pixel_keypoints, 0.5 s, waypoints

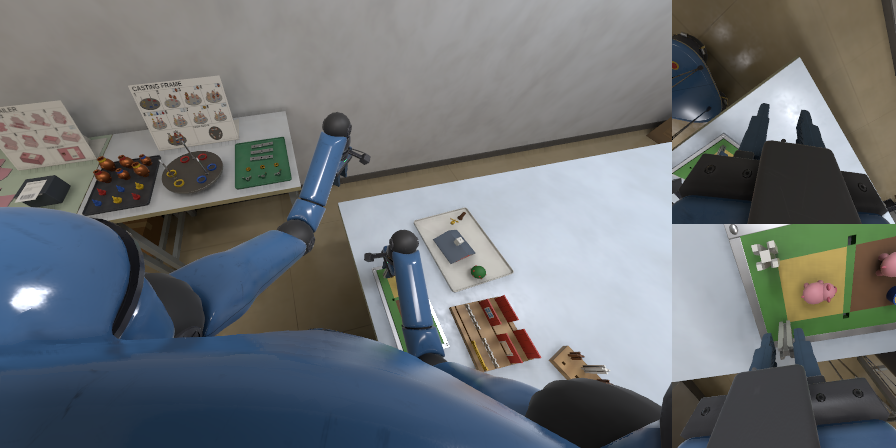R 190 171 818, 0 53 85, 23 83 -51, 25. L 13 -166 808, 5 43 90, 53 -78 34, 36. Base. Camera 850, 0 -53 -85

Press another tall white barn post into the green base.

R574549423562558437566577436 L501395501 B500500500
